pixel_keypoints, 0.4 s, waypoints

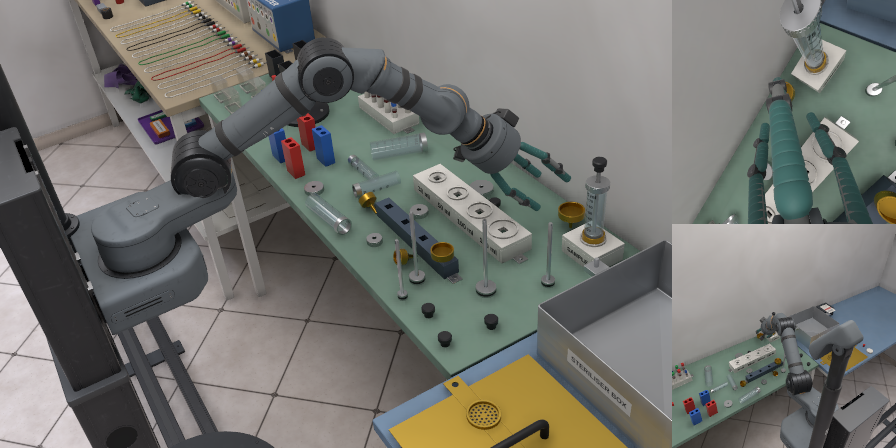R 418 -79 1564, 75 44 50, 19 59 -79, 78. Base. Camera 1069, -13 -79 -60

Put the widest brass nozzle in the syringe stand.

R690412533716454526743467519 B500500500
